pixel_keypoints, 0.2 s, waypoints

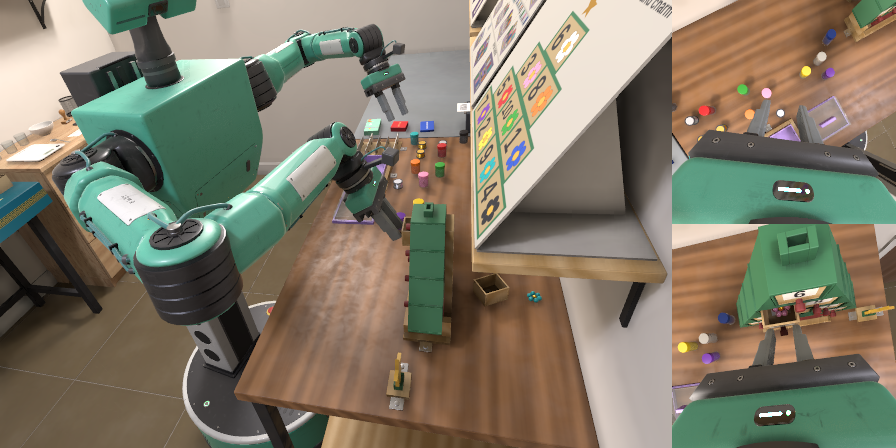R 118 9 824, 61 71 35, -25 59 -76, 26. L 169 -305 1144, 43 89 16, -79 45 -41, 40. Base. Camera 697, -14 -79 -59

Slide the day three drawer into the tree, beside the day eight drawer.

R526438498 L542272500 B500500500
